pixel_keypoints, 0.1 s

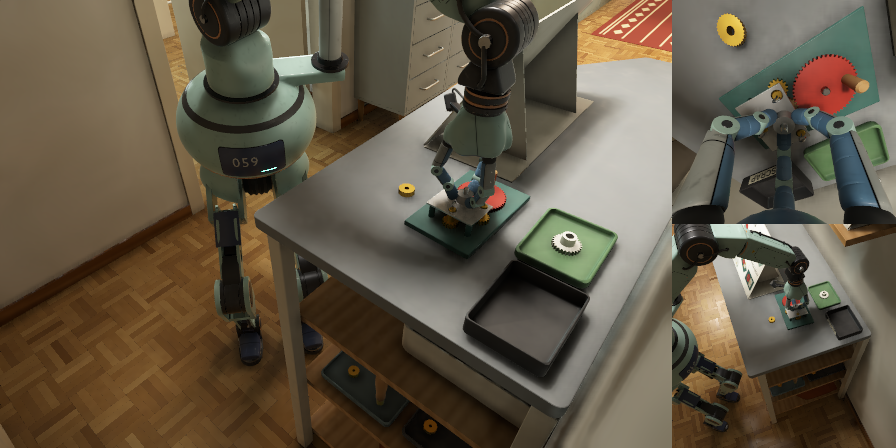R 205 -49 747, 1 75 66, 97 15 -19, 19, tips 0 -17 146, 16 9 146, -15 9 146. Base. Camera 510, -1 -76 -65

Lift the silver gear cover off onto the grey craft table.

R644337485621439485637442488t500508497i489493494m509495495 B500500500
